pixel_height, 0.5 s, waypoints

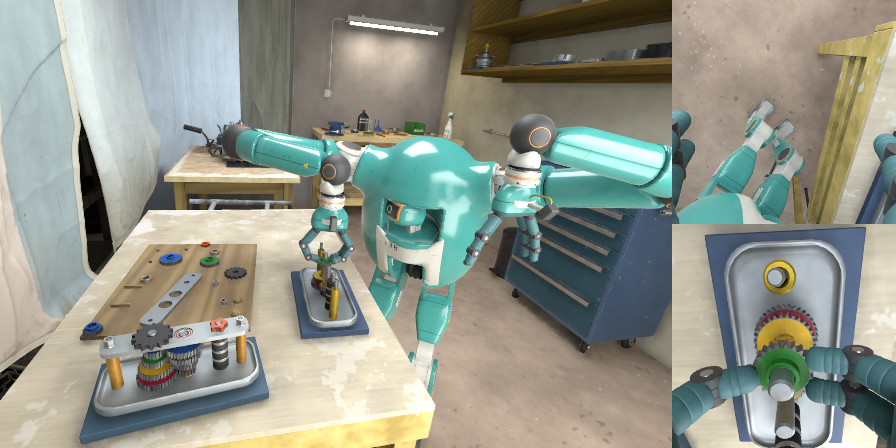R 2 406 790, -4 100 -2, 98 4 22, 29, tips 0 -25 130, 12 21 131, -12 21 131. L 351 285 631, 0 100 0, -95 0 -31, 126, tips 0 75 145, 12 -74 147, -12 -74 147. Base. Camera 503, 3 36 93, 100 -7 0

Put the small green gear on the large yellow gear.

R323270069500500500485t500511494i500491496m500491496 B500500500
